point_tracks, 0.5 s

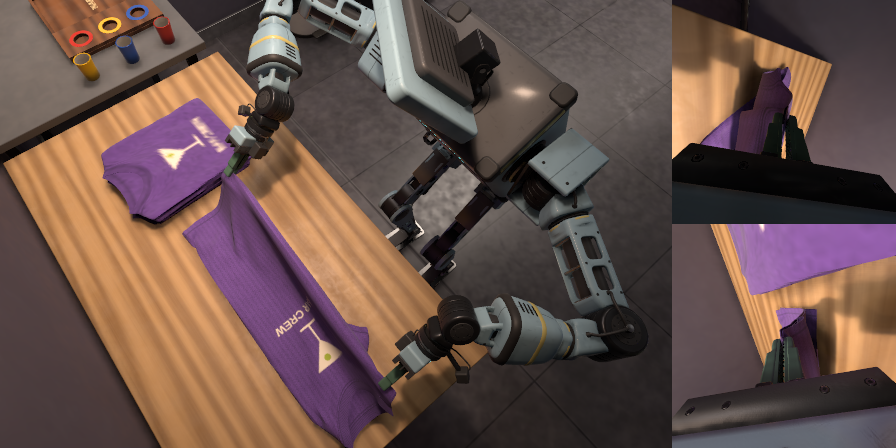R -267 -134 1137, -59 71 38, 50 -5 86, 3. L 105 326 924, -60 70 39, -52 4 -86, 7. Base. Camera 1114, 1 -43 -90
0: (254.4, 132.9, 1.091)
1: (226.6, 170.0, 1.127)
2: (233.1, 170.5, 1.147)
10: (425.3, 346.5, 0.877)
11: (383.4, 383.4, 0.913)
12: (388.8, 378.9, 0.935)
base: (0.000, 0.000, 0.000)

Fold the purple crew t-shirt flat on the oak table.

0: (261.5, 133.8, 1.111)
1: (235.0, 170.1, 1.151)
2: (240.7, 170.4, 1.169)
10: (430.0, 342.9, 0.897)
11: (389.2, 378.8, 0.935)
12: (394.7, 374.3, 0.958)
